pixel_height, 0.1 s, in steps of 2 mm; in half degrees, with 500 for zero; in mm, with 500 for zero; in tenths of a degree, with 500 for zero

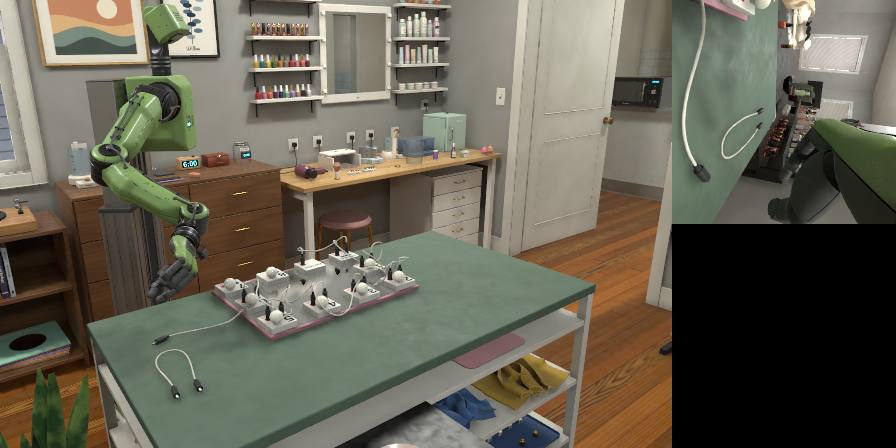R -385 464 1032, -60 52 -61, 68 -7 -73, 12, tips 15 28 124, 16 66 125, 6 43 74, -10 40 66. Base. Camera 1415, -1 29 96, 100 2 0

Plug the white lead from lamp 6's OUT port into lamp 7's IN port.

R158305463499500500499t500500500i500499500m500500500r500500500 B500500500
